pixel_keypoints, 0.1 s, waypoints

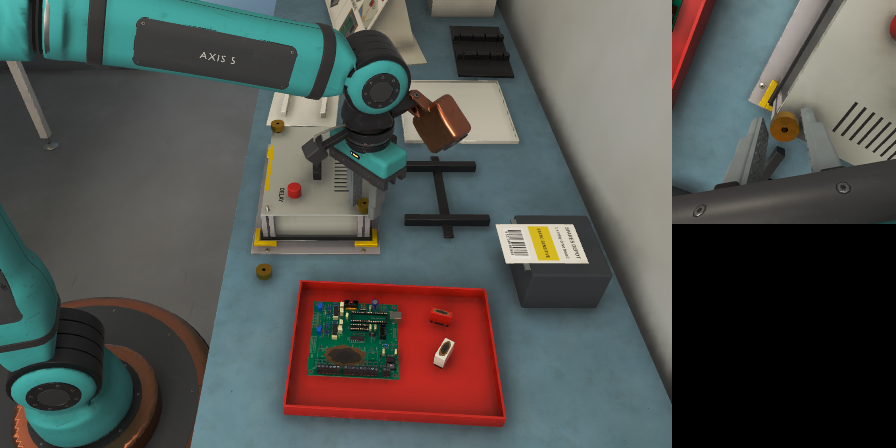R 44 -31 879, 0 71 70, -68 -52 52, 32. Camera 671, 0 -71 -70

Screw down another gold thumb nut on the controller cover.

R531374500546469516509469485
